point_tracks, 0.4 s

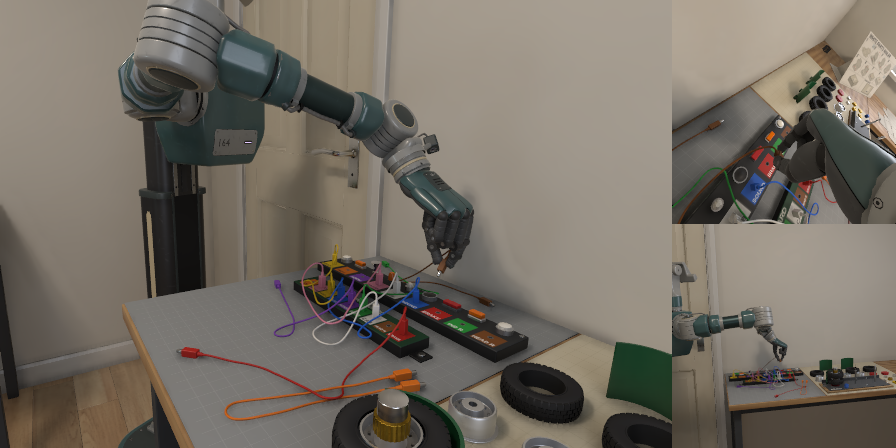R 169 53 661, 0 97 24, 72 17 -67, 0, tips 15 37 124, 16 57 125, 7 45 63, -10 43 56, -22 42 51. Base. Camera 293, 3 -98 -21
0: (448.4, 180.7, 0.632)
1: (437.5, 255.6, 0.667)
2: (449.0, 258.5, 0.654)
3: (0.015, 0.037, 0.124)
4: (0.016, 0.057, 0.125)
5: (0.007, 0.045, 0.063)
6: (-0.010, 0.043, 0.056)
7: (-0.022, 0.042, 0.051)
base: (0.000, 0.000, 0.000)

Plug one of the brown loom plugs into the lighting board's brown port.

0: (431.3, 182.6, 0.612)
1: (431.0, 257.0, 0.657)
2: (440.2, 260.6, 0.640)
3: (0.016, 0.045, 0.121)
4: (0.017, 0.048, 0.123)
6: (-0.010, 0.042, 0.056)
7: (-0.021, 0.041, 0.051)
